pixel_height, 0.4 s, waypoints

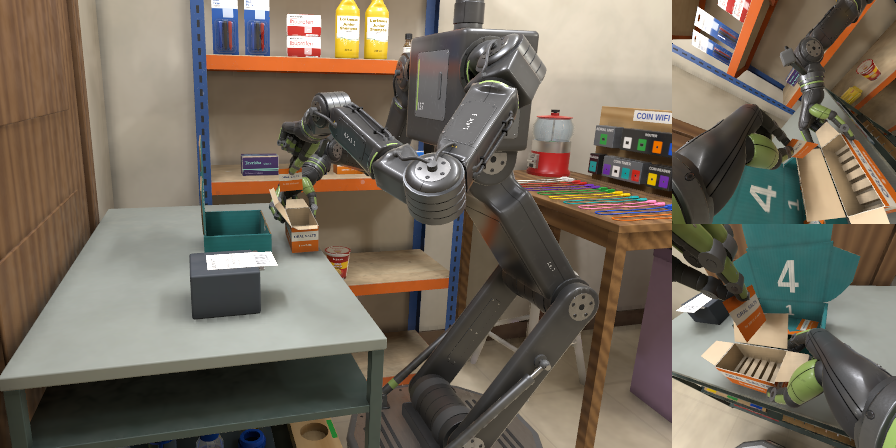R -87 309 1236, 17 74 -65, -97 1 -25, 54, tips 16 12 125, 23 82 125, 6 81 125, -10 43 56, -22 41 51. L -93 187 1187, -41 87 28, 18 38 -91, 0, tips 15 -40 124, 16 -55 125, 6 -45 63, -10 -42 56, -22 -42 51. Base. Camera 372, 0 26 97, 100 -2 0

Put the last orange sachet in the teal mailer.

R296214063500500500485t499516498i500493499m501492498r500499500l500500500 L258172174508505495500t501485494i502513495m500500500r500499499l500500500 B500500500
